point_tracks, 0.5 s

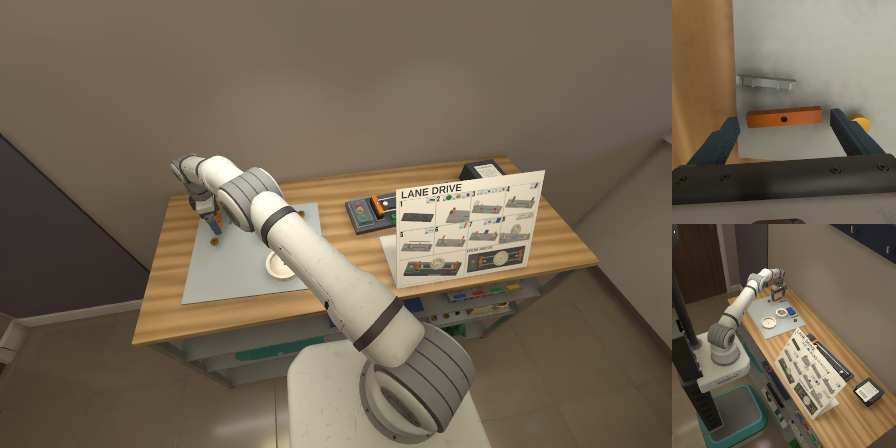R -406 -17 943, 0 62 79, 31 75 -59, 98. Base. Head -9 52. Camera 763, 0 -62 -78
0: (202.1, 193.4, 0.848)
1: (214.5, 205.8, 0.977)
2: (216.6, 231.4, 0.908)
base: (0.000, 0.000, 0.000)
head: (-0.151, 0.900)

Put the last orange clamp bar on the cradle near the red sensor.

0: (203.3, 195.8, 0.856)
1: (215.5, 207.7, 0.985)
2: (217.6, 233.3, 0.916)
head: (-0.154, 0.899)
